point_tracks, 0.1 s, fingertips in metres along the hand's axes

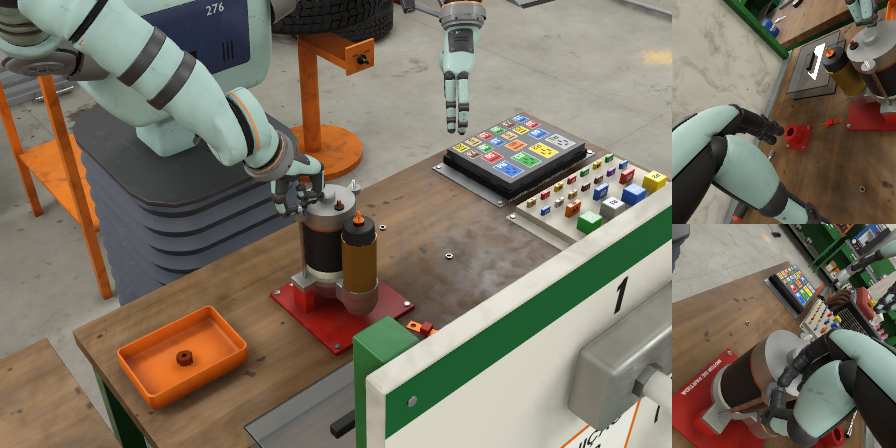R -47 -16 1053, 3 80 60, 76 -41 51, 1, tips 15 28 90, 15 47 92, 6 37 56. L 168 -166 1118, 3 80 60, 3 -60 80, 81, tips 13 10 103, 18 -89 104, 3 -90 105. Base. Camera 795, -3 -80 -60
0: (295.0, 134.4, 0.981)
1: (294.6, 214.1, 1.047)
2: (306.5, 207.9, 1.058)
3 thumb: (0.015, 0.028, 0.090)
4 index: (0.015, 0.047, 0.092)
5 middle: (0.006, 0.037, 0.056)
10: (456.2, 29.7, 1.046)
11: (448.0, 92.2, 1.158)
12: (454.5, 125.8, 1.078)
13 thumb: (0.013, 0.010, 0.103)
14 index: (0.018, -0.089, 0.104)
15 middle: (0.003, -0.090, 0.105)
base: (0.000, 0.000, 0.000)

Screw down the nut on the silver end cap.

0: (295.3, 134.9, 0.981)
1: (293.5, 212.7, 1.051)
2: (307.9, 210.2, 1.054)
3 thumb: (0.015, 0.034, 0.087)
4 index: (0.017, 0.040, 0.088)
5 middle: (0.006, 0.037, 0.055)
10: (456.5, 29.8, 1.046)
11: (448.3, 92.2, 1.159)
12: (454.8, 125.8, 1.078)
15 middle: (0.004, -0.090, 0.105)
